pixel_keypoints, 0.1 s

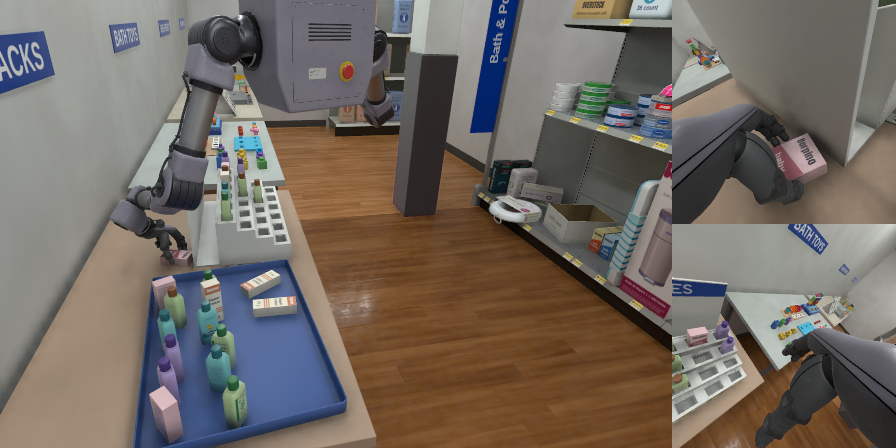R -146 -474 1567, -3 90 44, -62 -36 70, 96, tips 15 -12 123, 26 105 124, 5 106 125, -16 106 122, -40 102 103. L -524 100 1377, 28 87 40, -11 44 -89, 59, tips 15 -11 124, 24 -85 125, 5 -85 125, -11 -40 66, -27 -38 59. Base. Camera 742, 3 -90 -44

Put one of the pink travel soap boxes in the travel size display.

R460260500 L325497502337553505347537498t500496500i500505500m500505500r500500500l500500500 B500500500
